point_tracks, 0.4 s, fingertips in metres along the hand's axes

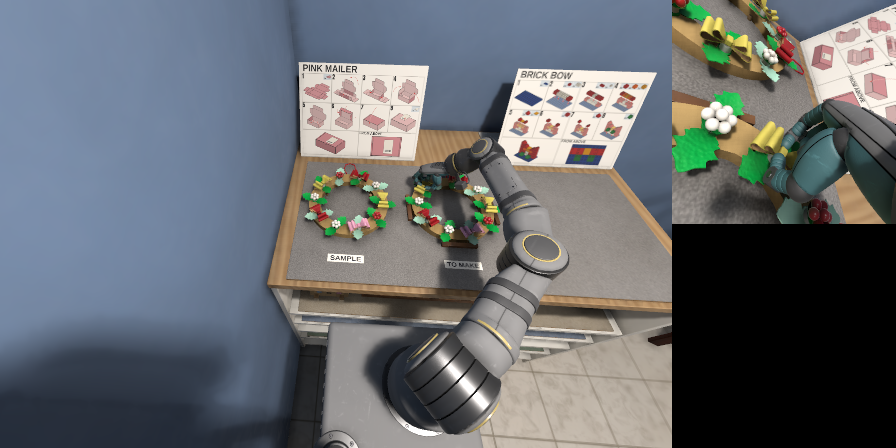R 277 -116 843, -6 59 81, -80 -51 31, 3, tips 16 28 90, 15 49 91, 6 38 53. Base. Camera 1504, 0 -58 -81
0: (435.2, 157.4, 0.746)
1: (424.5, 188.5, 0.840)
2: (418.1, 185.2, 0.847)
3 thumb: (0.016, 0.028, 0.090)
4 index: (0.015, 0.049, 0.091)
5 middle: (0.006, 0.038, 0.053)
base: (0.000, 0.000, 0.000)

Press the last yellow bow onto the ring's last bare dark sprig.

0: (435.0, 157.3, 0.747)
1: (424.1, 188.4, 0.840)
2: (418.3, 185.4, 0.847)
3 thumb: (0.017, 0.040, 0.084)
4 index: (0.018, 0.037, 0.085)
5 middle: (0.006, 0.038, 0.054)
